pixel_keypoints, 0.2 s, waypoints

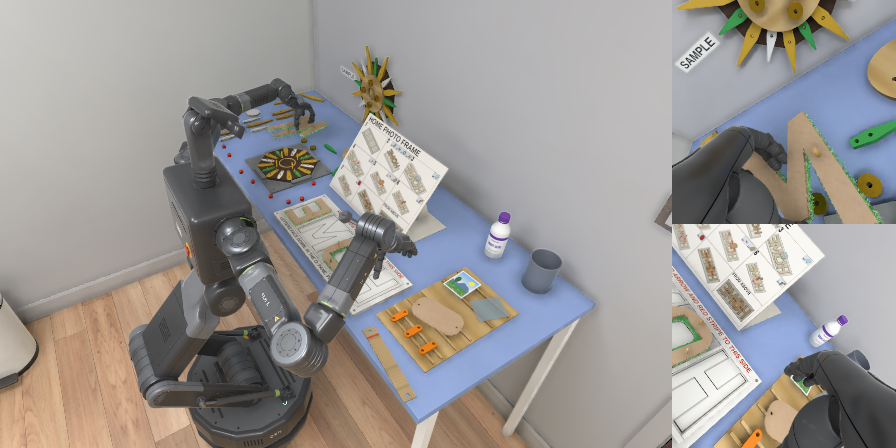R 142 102 1191, 0 76 65, 63 -51 59, 96, tips 15 -12 123, 21 106 124, 4 106 125, -13 107 122, -28 104 102. L -141 -446 1996, 0 75 66, -71 47 -53, 64, tips 15 -5 125, 22 -85 126, 8 -83 125, -10 -43 56, -22 -42 51. Base. Camera 1068, 0 -75 -66

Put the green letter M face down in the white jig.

R556505501t500500500r500500500 L463314497459355499470347495t501485500i501506499m499508498r500500500l501500500 B500500500
